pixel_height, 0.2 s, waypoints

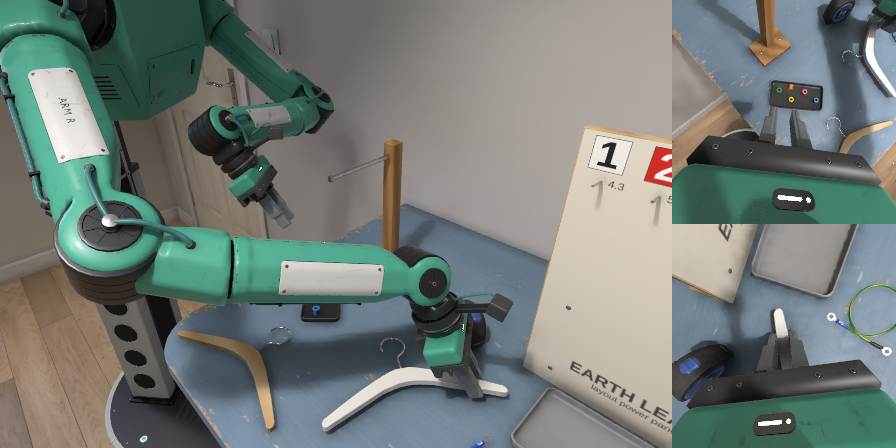R 189 532 432, 44 89 -14, -33 2 -94, 17. L -115 395 721, 54 84 -8, -12 -1 -99, 19. Camera 554, -2 50 87, 100 4 0

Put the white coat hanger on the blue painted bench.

R472386013500500500483 L284217160500500500500
